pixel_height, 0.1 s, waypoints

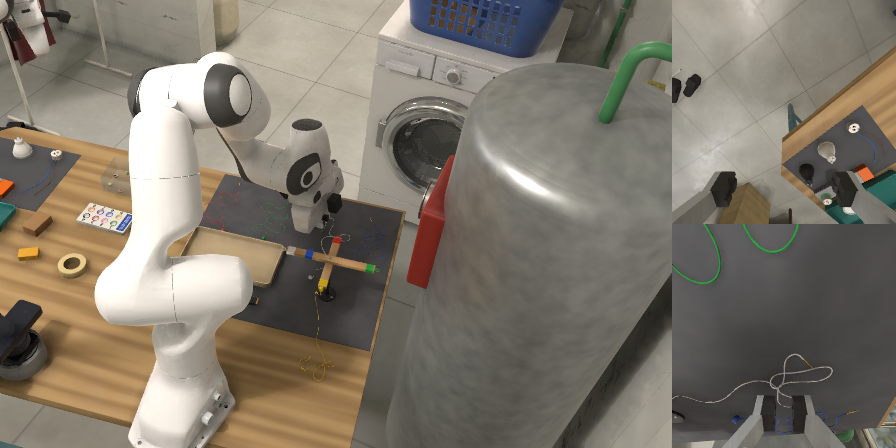R 51 1178 1156, 18 98 -9, 45 0 90, 13. L -735 991 1563, 4 100 5, 55 2 -83, 80. Camera 1218, 5 72 70, 100 -7 0

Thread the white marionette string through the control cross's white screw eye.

R322219040500498500500 L035047227500502500500
